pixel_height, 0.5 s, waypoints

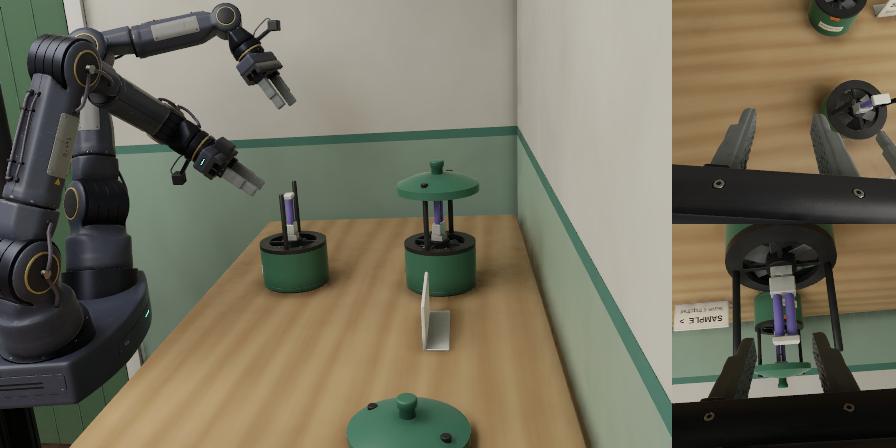R -193 312 1430, 78 62 -13, 16 0 99, 48. L -129 162 1618, 53 82 -23, -39 -1 -92, 46. Camera 526, -2 27 96, 100 8 0

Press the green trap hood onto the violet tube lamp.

R260183228510508499516 L283100364500500500500
